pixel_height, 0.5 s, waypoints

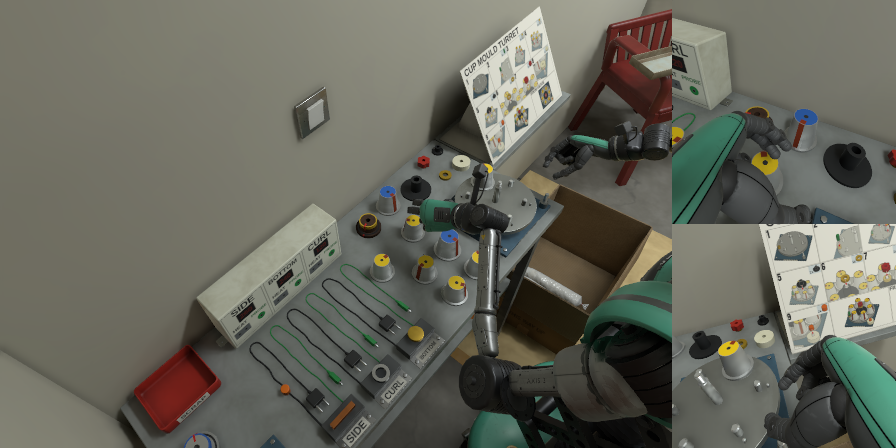R 469 870 832, -68 71 -19, -27 0 96, 15, tips 15 25 124, 15 68 125, 6 43 74, -10 40 66, -21 39 59. L 159 899 756, 8 73 68, 99 0 -12, 59, tips 16 -10 125, 24 -83 125, 6 -83 125, -10 -40 66, -22 -39 59. Base. Camera 1000, -8 78 62, 100 10 0

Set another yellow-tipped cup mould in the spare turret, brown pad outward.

R551168130t500500500i500500500m500500499r500500500l500500500 L416220083504486499500t500501500i500500500m500500500r500500500l501500500 B500500500
